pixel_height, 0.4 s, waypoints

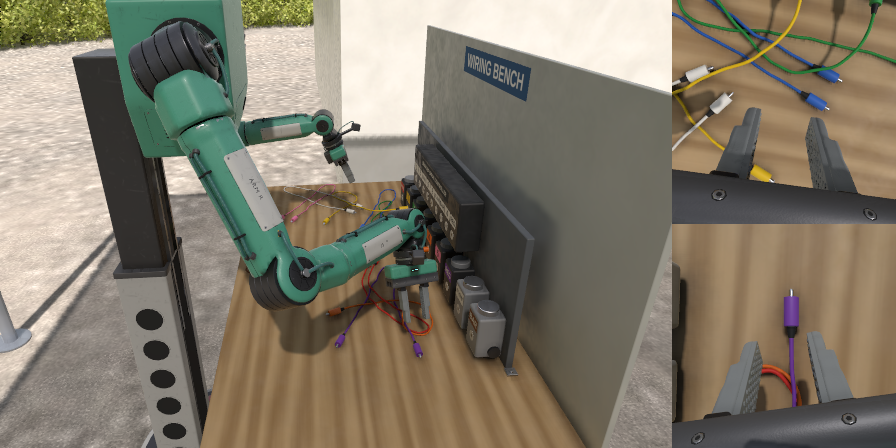R 171 676 912, 11 91 -40, -96 -1 -28, 36. L 38 580 1563, 42 91 3, 7 0 -100, 36. Base. Camera 755, -1 44 90, 100 2 0

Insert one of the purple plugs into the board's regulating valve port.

R415321066498519499500 L349176175 B500500500
